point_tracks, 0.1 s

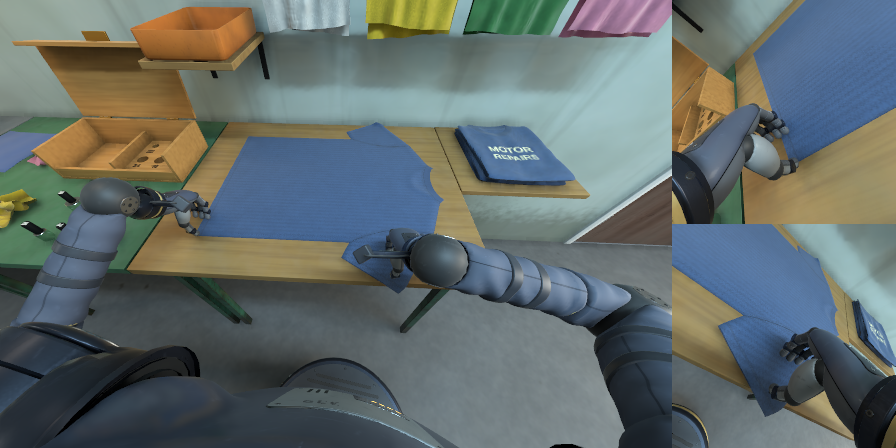R 134 89 530, 0 62 78, 6 -78 62, 48, tips 15 16 124, 21 79 125, 4 78 125, -12 79 122, -28 81 109. L -365 -2 603, 0 62 78, -6 78 -62, 42, tips 15 -19 125, 21 -75 126, 4 -76 125, -12 -76 122, -28 -78 109. Base. Head 12 52. Camera 1295, 0 -62 -78
0: (403.5, 230.5, 0.436)
1: (392.8, 273.9, 0.509)
2: (390.2, 248.5, 0.551)
3: (0.015, 0.016, 0.124)
4: (0.021, 0.079, 0.125)
5: (0.004, 0.078, 0.125)
6: (-0.012, 0.079, 0.122)
7: (-0.028, 0.081, 0.109)
10: (174.3, 189.0, 0.509)
11: (194.0, 231.4, 0.583)
12: (204.0, 213.5, 0.622)
13: (0.015, -0.019, 0.125)
14: (0.021, -0.075, 0.126)
15: (0.004, -0.076, 0.125)
16: (-0.012, -0.076, 0.122)
17: (-0.028, -0.078, 0.109)
base: (0.000, 0.000, 0.000)
head: (0.202, 0.899)

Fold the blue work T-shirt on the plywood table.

0: (403.4, 230.8, 0.437)
1: (392.6, 274.1, 0.510)
2: (390.0, 248.7, 0.552)
5: (0.004, 0.079, 0.125)
7: (-0.028, 0.082, 0.109)
10: (174.5, 189.4, 0.510)
11: (194.1, 231.7, 0.584)
12: (204.2, 213.7, 0.623)
13: (0.015, -0.018, 0.124)
